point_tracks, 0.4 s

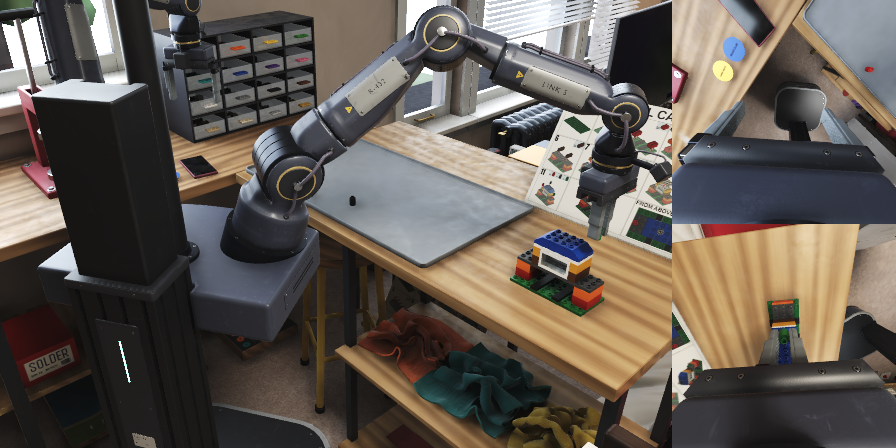R 465 11 1079, 2 88 48, -78 31 -54, 14. L -348 -315 1496, 2 88 48, 96 12 -27, 110. Base. Camera 700, -3 -88 -48
0: (610.4, 166.8, 1.021)
1: (602.3, 226.1, 1.088)
2: (591.7, 232.2, 1.069)
10: (186.9, 45.4, 1.439)
11: (217.7, 96.7, 1.479)
12: (170.5, 93.4, 1.514)
base: (0.000, 0.000, 0.000)

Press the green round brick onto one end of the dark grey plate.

0: (609.5, 206.8, 1.047)
1: (600.0, 263.6, 1.110)
2: (593.9, 267.5, 1.100)
10: (186.8, 45.5, 1.439)
11: (217.5, 96.7, 1.479)
12: (170.4, 93.5, 1.514)
